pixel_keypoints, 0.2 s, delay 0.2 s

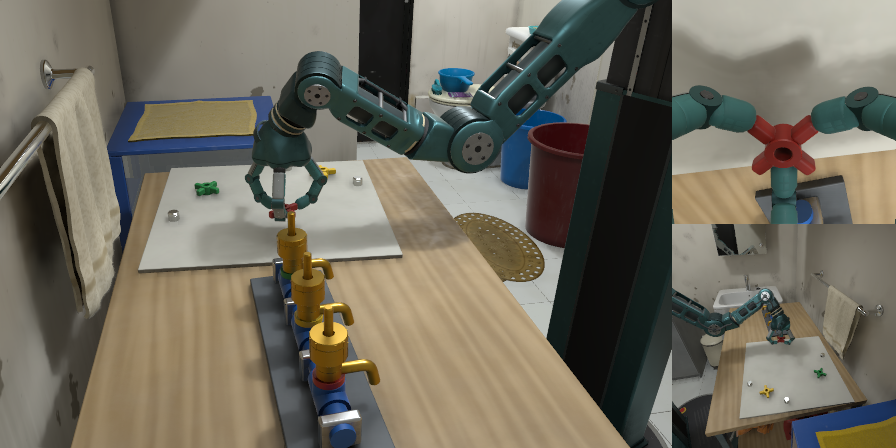R -86 -19 1015, -1 89 46, 84 25 -48, 39, tips 0 -28 137, 24 14 136, -24 14 135. Base. Camera 504, 0 -89 -46

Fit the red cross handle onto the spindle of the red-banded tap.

R447320403437431404463438415t500507497i488492493m512493494 B500500500
